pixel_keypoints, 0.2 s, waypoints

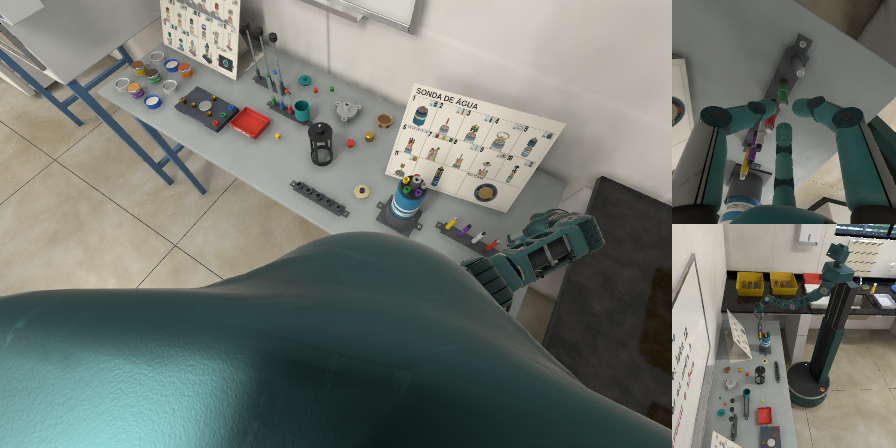R 509 60 791, 0 40 92, -59 74 -32, 21, tips 0 -19 152, 16 9 153, -16 9 153. Base. Head 15 67. Camera 1688, 0 -40 -92

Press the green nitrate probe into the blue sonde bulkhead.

R704512539679524535672545533t500500500i500501500m500500500 B500500501
